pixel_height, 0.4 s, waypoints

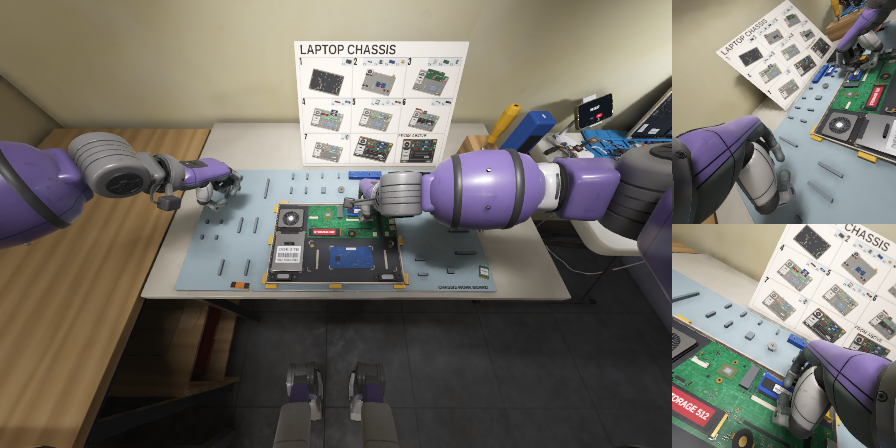R 64 494 321, -15 99 -5, 0 5 100, 4, tips 18 33 107, 18 59 108, 7 45 62, -10 43 56. L -250 427 312, 0 100 0, -50 0 -87, 5, tips 18 -32 106, 18 -62 108, 7 -43 74, -10 -40 66. Base. Head 0 60. Camera 511, 0 87 50, 100 0 0

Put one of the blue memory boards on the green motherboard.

R359212013500500500501t500498500i500501500m500500500r500499500 L229199084500500500499t500500500i500500500m500500500r500501499 B500500500 E500500
